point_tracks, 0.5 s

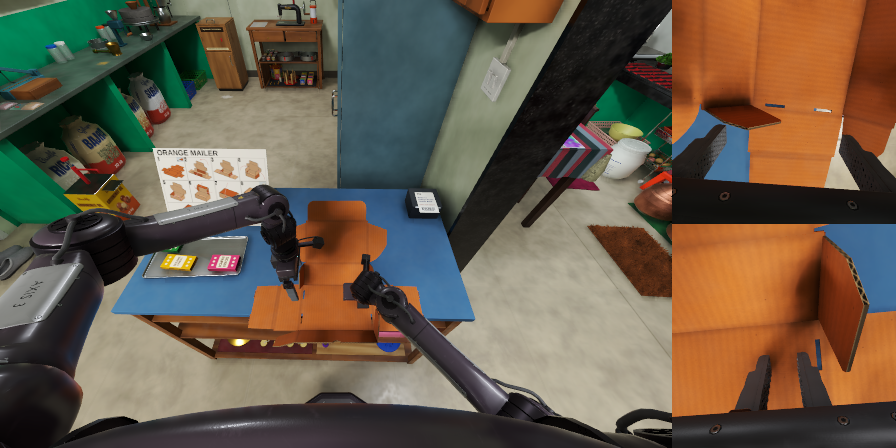R 77 232 797, 0 36 93, 100 1 -1, 25. L -118 162 724, 9 71 69, 3 70 -72, 110. Base. Head 0 50. Camera 1578, 0 -64 -77
0: (362.3, 290.3, 0.685)
1: (351.7, 294.2, 0.797)
2: (365.5, 294.3, 0.797)
10: (286.0, 252.3, 0.640)
11: (293.3, 298.0, 0.677)
12: (297.0, 260.2, 0.771)
base: (0.000, 0.000, 0.000)
head: (-0.001, 0.872)

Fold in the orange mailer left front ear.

0: (362.0, 291.3, 0.690)
1: (351.5, 295.4, 0.801)
2: (365.2, 295.4, 0.801)
10: (273.2, 268.1, 0.595)
11: (289.4, 297.7, 0.672)
12: (283.0, 274.8, 0.713)
